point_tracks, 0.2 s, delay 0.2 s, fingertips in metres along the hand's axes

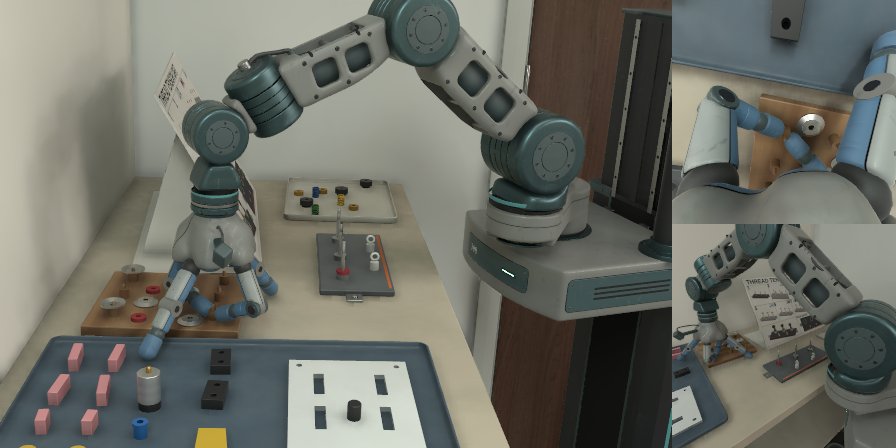R -160 135 1157, -5 95 30, -85 -20 49, 8, tips 0 -13 127, 123 0 139, 0 14 127, -125 0 137. Base. Camera 504, 4 -95 -32
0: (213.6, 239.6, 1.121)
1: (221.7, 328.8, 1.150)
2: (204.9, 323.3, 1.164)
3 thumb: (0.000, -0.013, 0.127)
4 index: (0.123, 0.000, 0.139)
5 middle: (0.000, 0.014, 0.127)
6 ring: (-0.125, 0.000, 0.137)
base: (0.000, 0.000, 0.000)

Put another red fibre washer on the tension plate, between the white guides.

0: (225.5, 241.2, 1.115)
1: (230.8, 329.8, 1.147)
2: (218.6, 325.9, 1.156)
3 thumb: (0.000, -0.008, 0.123)
5 middle: (0.000, 0.005, 0.120)
6 ring: (-0.126, 0.000, 0.137)
